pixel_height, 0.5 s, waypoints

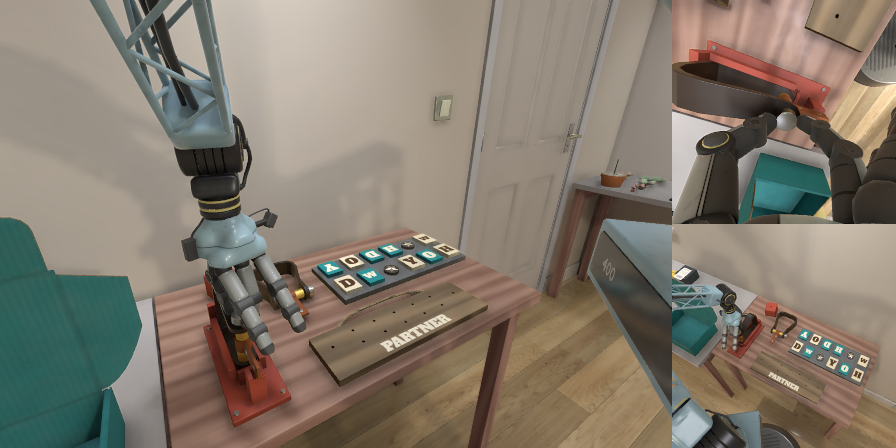R -177 345 464, 0 100 0, 74 0 -67, 23, tips 0 -21 176, 30 126 155, 0 25 181, -30 126 155. Camera 497, -1 38 93, 100 2 0

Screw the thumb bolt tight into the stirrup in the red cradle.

R236308151500524501485t500511496i500500500m500486496r500500500
